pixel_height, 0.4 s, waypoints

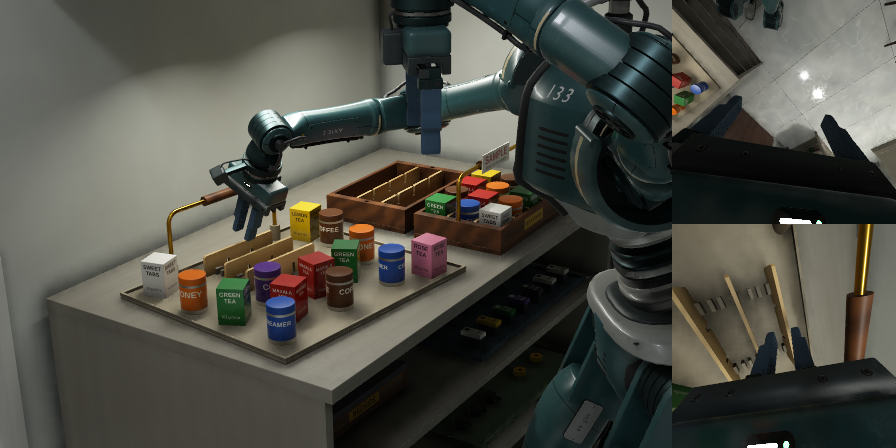R -186 699 1890, -28 93 26, -69 -38 62, 21. L 88 339 1229, 0 100 0, 7 0 -100, 110. Base. Camera 776, -1 35 94, 100 3 0

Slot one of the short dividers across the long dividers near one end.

R240242047499500499500 L421128436 B499500500
